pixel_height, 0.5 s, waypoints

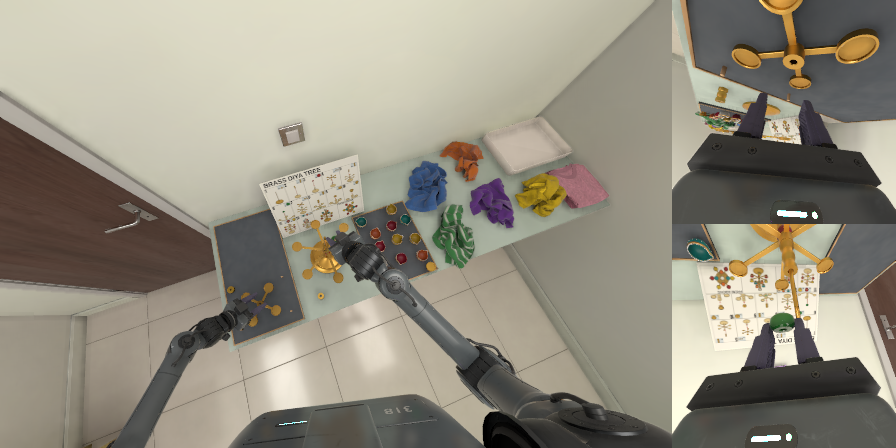R -4 720 228, -39 74 55, -81 0 -58, 30. L -310 944 36, 46 74 49, -73 0 68, 46. Base. Head -6 69. Camera 1032, 0 93 36, 100 0 0

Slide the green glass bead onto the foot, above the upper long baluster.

R323233324500500500470 L255302082500500500500 B500500500 E501500
